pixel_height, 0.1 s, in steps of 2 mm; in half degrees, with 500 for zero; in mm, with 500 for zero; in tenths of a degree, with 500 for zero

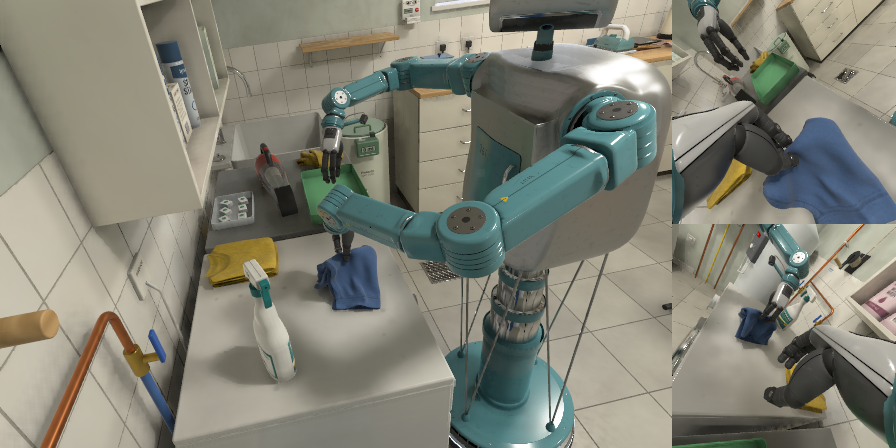R -58 512 1070, -4 98 -17, -26 -17 -95, 44, tips 15 18 124, 21 76 125, 4 76 125. L -39 598 808, -1 100 0, 15 0 -99, 1, tips 15 -32 125, 22 -48 125, 2 -48 125. Base. Camera 1555, -6 53 84, 99 10 0

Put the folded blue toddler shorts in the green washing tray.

R333175522t500500500i500500500m500500499 L345245489500500500499t505465485i496522488m503511494
